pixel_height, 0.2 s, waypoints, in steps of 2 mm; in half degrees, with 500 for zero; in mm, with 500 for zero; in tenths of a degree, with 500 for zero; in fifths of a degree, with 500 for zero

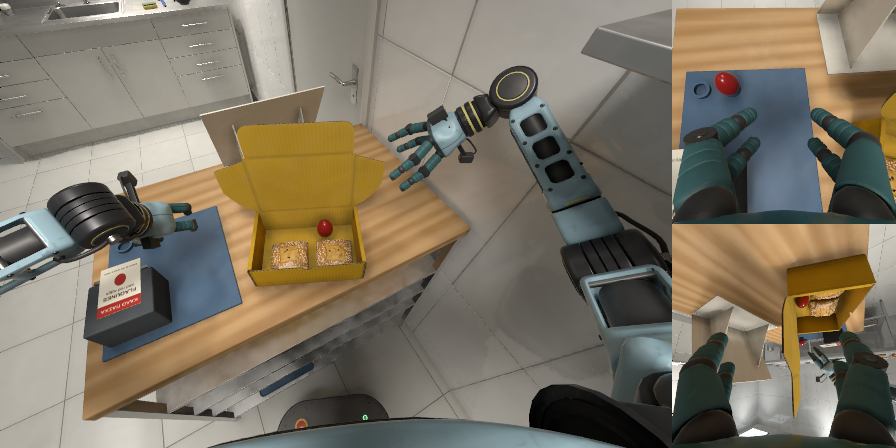R 138 357 455, -74 67 6, -10 -2 -99, 112, tips 19 -66 131, 19 66 131, -19 66 131, -19 -66 131. L -355 444 342, -15 82 56, 93 -6 36, 55, tips 19 35 131, 19 -36 131, -19 -35 131, -19 36 131. Base. Head -6 52. Camera 1480, 0 79 61, 100 0 0

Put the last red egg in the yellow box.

R398159561t500500501i500500501m500500500r500500501 L143218515498492504501t500500500i500500500m500500500r500500500 B500500500
